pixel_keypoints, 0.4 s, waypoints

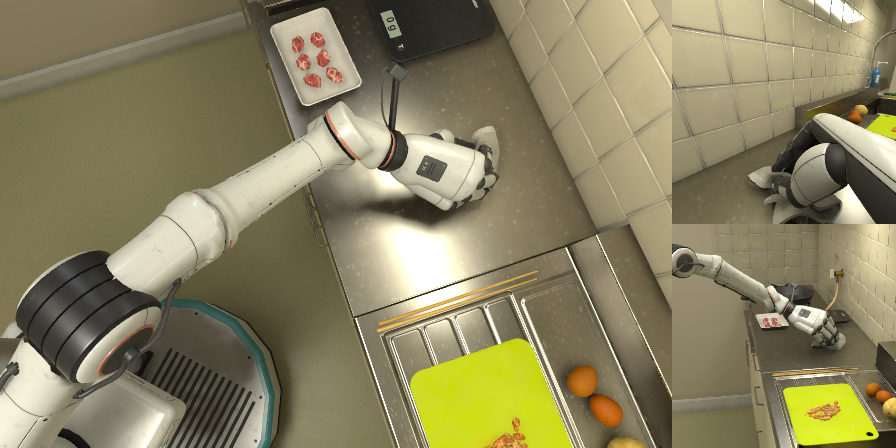R 254 -126 877, 54 -20 82, 76 54 -36, 4, tips 21 48 177, 31 71 178, 5 75 180, -17 75 171, -39 73 155. Camera 873, -1 -23 -97

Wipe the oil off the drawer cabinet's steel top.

R633466485650445486658453488t504536486i497481492m501487493r500500501l500500499
